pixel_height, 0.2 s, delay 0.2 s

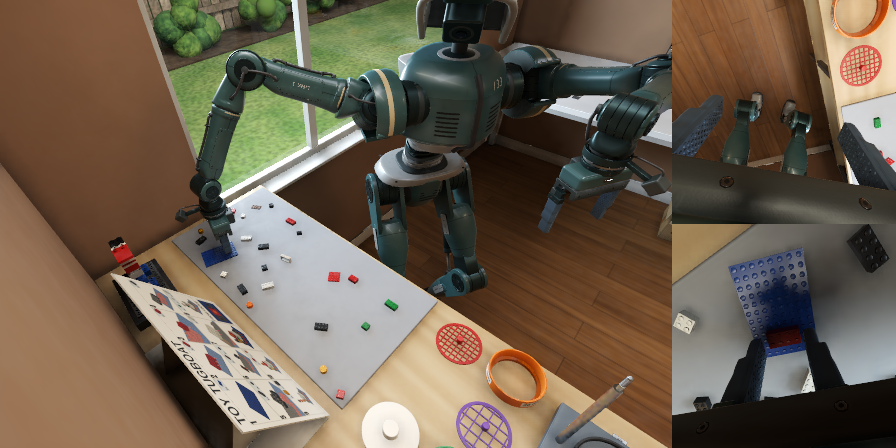R -354 757 740, -1 100 0, -48 0 88, 37. L 433 486 518, 0 100 0, -96 0 -28, 110. Base. Camera 797, -3 68 73, 100 4 0

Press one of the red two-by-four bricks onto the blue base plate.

R224243040500500499480 L571217310 B500500500
